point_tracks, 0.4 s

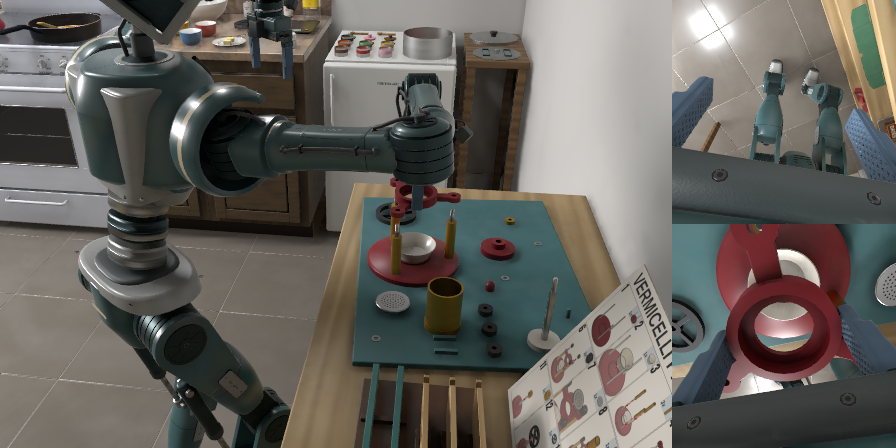R 159 -61 1264, 2 87 50, -7 50 -87, 84. L -150 -365 1492, 0 87 50, 67 37 -64, 110. Base. Camera 1608, -1 -86 -50
0: (418.1, 135.1, 1.205)
1: (414.4, 180.4, 1.309)
2: (416.3, 204.2, 1.219)
10: (267.6, 13.7, 1.431)
11: (287.8, 72.7, 1.450)
12: (254.1, 60.9, 1.533)
base: (0.000, 0.000, 0.000)

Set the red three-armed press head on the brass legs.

0: (416.9, 148.7, 1.219)
1: (413.7, 193.1, 1.321)
2: (415.4, 216.3, 1.236)
10: (267.2, 13.6, 1.431)
11: (287.5, 72.6, 1.450)
12: (253.9, 60.8, 1.533)
